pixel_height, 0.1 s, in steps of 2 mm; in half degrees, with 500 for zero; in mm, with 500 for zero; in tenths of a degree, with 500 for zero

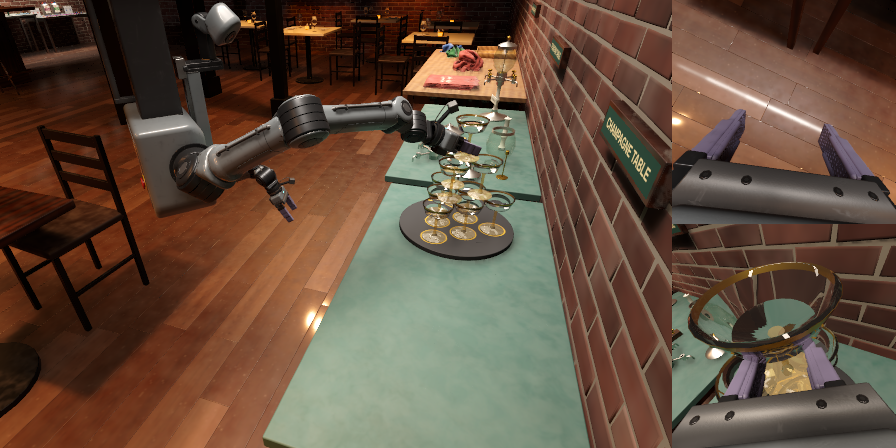R 385 431 1109, 87 40 29, 31 0 -95, 49. L -216 920 1579, 49 87 -1, -7 2 -100, 94. Base. Camera 1450, -1 53 85, 100 1 0

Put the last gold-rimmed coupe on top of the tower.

R468146510500500500502 L291212265 B500500500
